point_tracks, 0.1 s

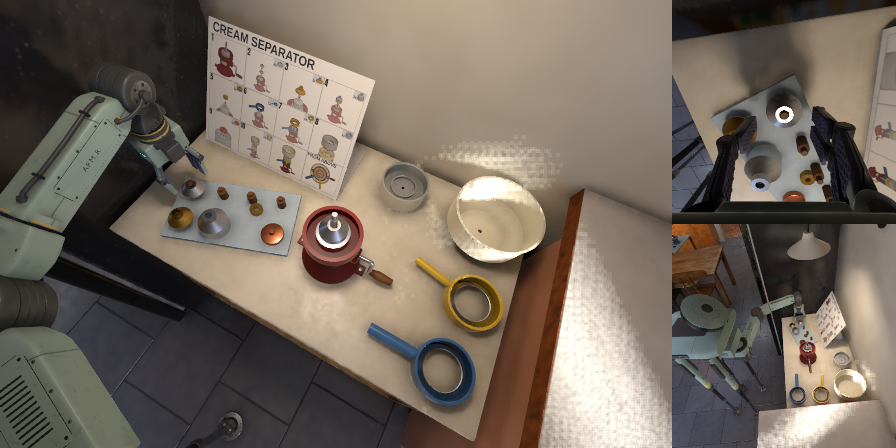R -356 -112 713, -4 44 90, 58 -72 38, 69. Base. Camera 690, 4 -44 -90
0: (159.6, 140.7, 0.605)
1: (169.2, 188.2, 0.696)
2: (198.3, 163.2, 0.730)
base: (0.000, 0.000, 0.000)

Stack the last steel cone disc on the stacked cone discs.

0: (161.3, 142.3, 0.610)
1: (170.5, 189.2, 0.701)
2: (199.3, 164.4, 0.735)
